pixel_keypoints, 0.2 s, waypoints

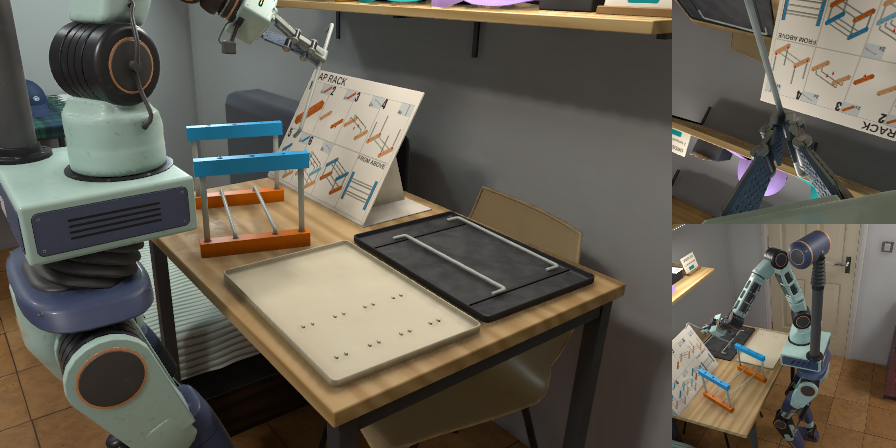R -41 -347 1249, 82 39 41, -52 23 82, 6. Base. Camera 498, 0 -93 -37

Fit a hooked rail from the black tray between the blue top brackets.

R404223519459253518455263513 B500500500
